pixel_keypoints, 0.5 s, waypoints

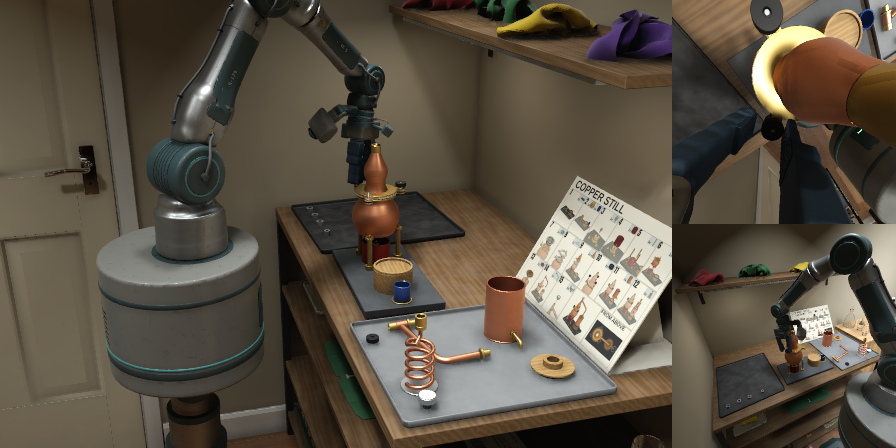R 48 -113 1953, -9 97 23, -58 14 -80, 35. Base. Camera 825, -2 -93 -36

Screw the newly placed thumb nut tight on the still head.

R522361500523430498512433502 B500500500
